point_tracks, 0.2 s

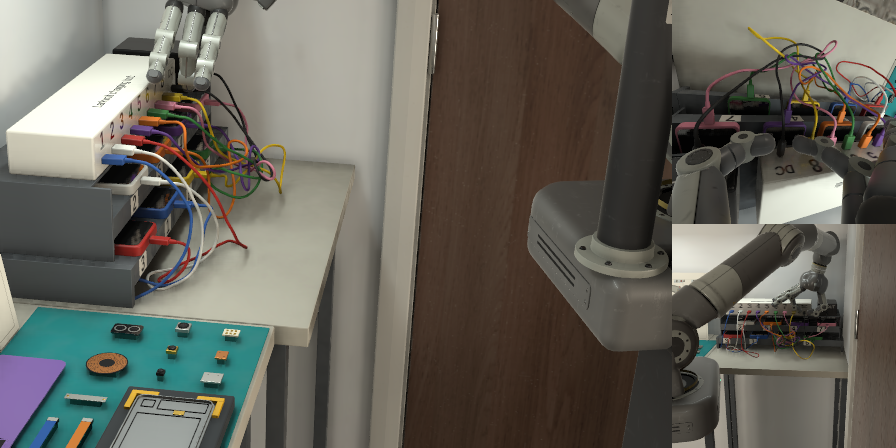R -203 -188 1472, -15 98 11, 0 12 -99, 20, tips 0 -23 158, 30 125 157, 0 21 161, -30 125 157. Base. Camera 1415, 4 -92 -39
0: (200.7, 0.6, 1.459)
1: (191.0, 87.6, 1.492)
2: (187.1, 87.3, 1.452)
3: (0.000, -0.023, 0.158)
4: (0.030, 0.125, 0.157)
5: (0.000, 0.021, 0.161)
6: (-0.030, 0.125, 0.157)
base: (0.000, 0.000, 0.000)

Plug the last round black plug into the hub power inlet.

0: (206.2, -4.1, 1.456)
1: (195.8, 83.1, 1.490)
2: (192.1, 82.7, 1.450)
